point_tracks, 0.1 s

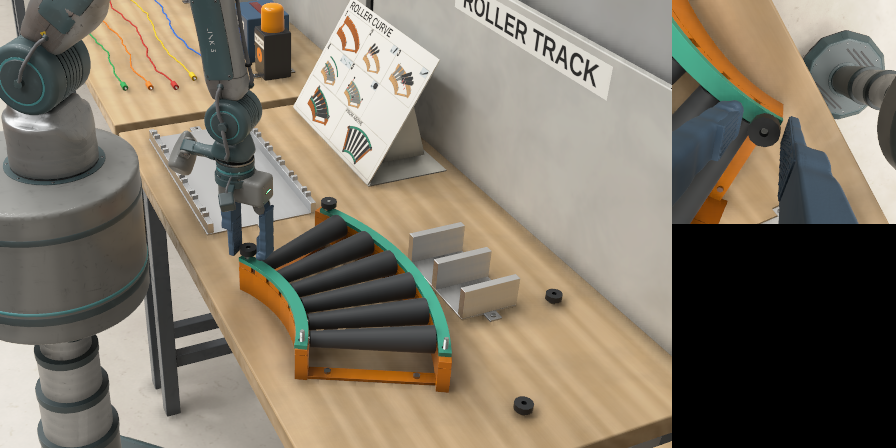R -169 39 1646, -2 85 53, -92 -23 33, 41. Base. Camera 1838, 3 -85 -52
0: (235.3, 184.9, 1.583)
1: (253.0, 249.5, 1.636)
2: (222.2, 241.2, 1.656)
base: (0.000, 0.000, 0.000)

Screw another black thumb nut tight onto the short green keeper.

0: (234.4, 187.1, 1.575)
1: (254.2, 246.9, 1.642)
2: (218.8, 248.4, 1.635)
